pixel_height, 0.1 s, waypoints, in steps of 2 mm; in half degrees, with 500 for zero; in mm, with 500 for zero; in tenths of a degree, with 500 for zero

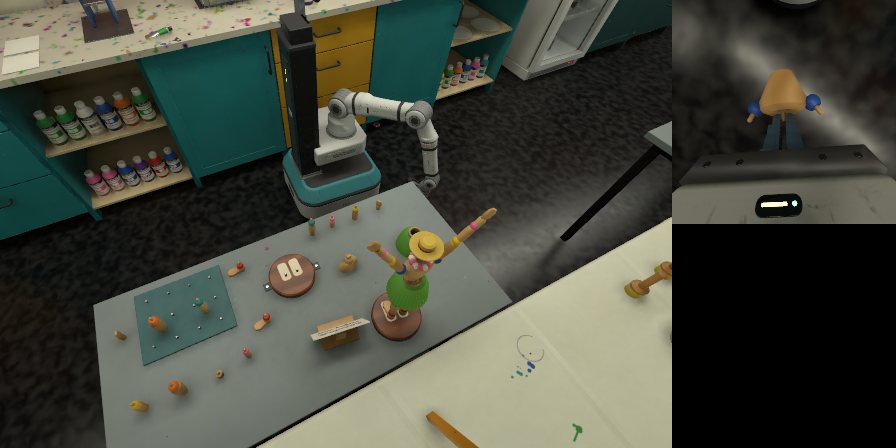R 445 1505 1207, -25 96 12, 40 -1 92, 6. Base. Camera 1662, 1 82 57, 100 -1 0

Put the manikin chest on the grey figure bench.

R416197131503514510494 B499500500
